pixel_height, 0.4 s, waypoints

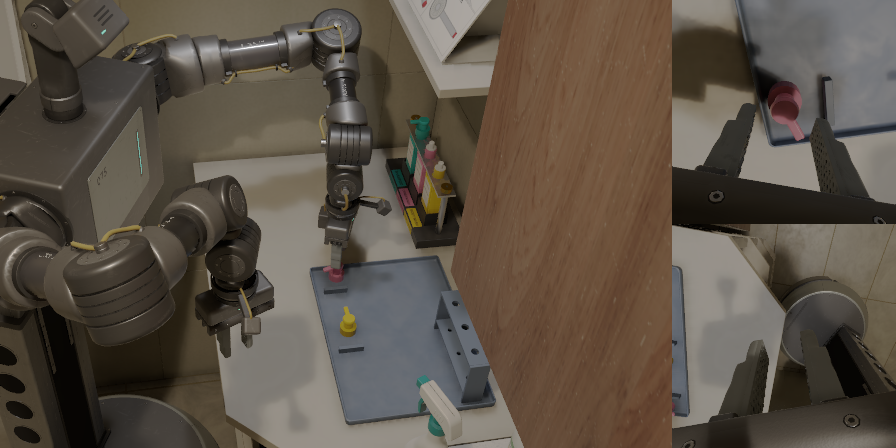R -93 1052 875, 0 100 0, -83 0 -56, 28. L 81 1255 1296, 0 100 0, -19 0 -98, 45. Base. Camera 1327, 4 67 74, 100 -6 0

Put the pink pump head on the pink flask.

R235343275500500500500 L336265036500486500500 B500500500
